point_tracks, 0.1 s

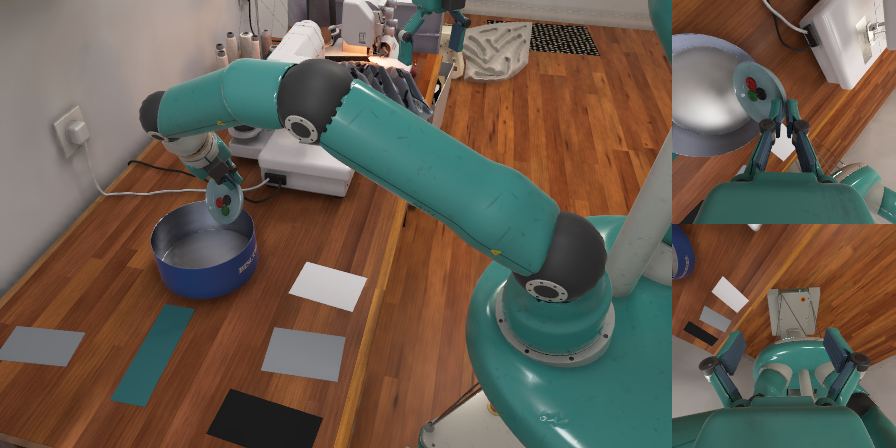R 160 -284 875, 0 75 66, 86 -34 38, 96. L -196 -84 966, 22 31 92, 76 -65 3, 5. Camera 759, 0 -75 -66
0: (439.2, -19.4, 0.795)
1: (401.8, 63.0, 0.853)
2: (455.8, 48.5, 0.897)
10: (200.5, 149.6, 0.855)
11: (235.5, 173.6, 0.966)
12: (225.1, 182.4, 0.966)

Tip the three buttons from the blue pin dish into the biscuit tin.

10: (187.6, 159.8, 0.846)
11: (226.5, 174.9, 0.959)
12: (219.4, 183.0, 0.960)
